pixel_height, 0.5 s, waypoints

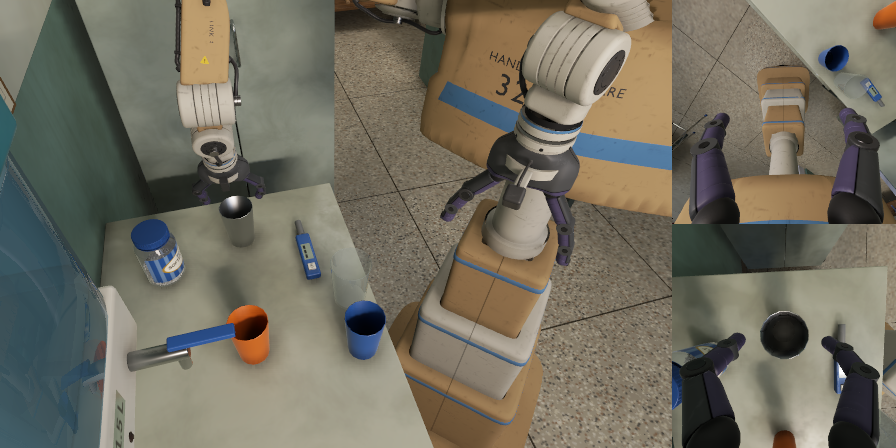R -211 660 693, -6 94 34, 99 0 17, 90, tips 0 -54 146, 0 53 147. L 216 437 393, 0 100 0, -87 0 50, 126, tips 0 75 146, 0 -74 147. Camera 796, 0 73 68, 100 0 0

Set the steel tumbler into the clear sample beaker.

R231195138500500500501t500500500i500500500 L488270279500500500500
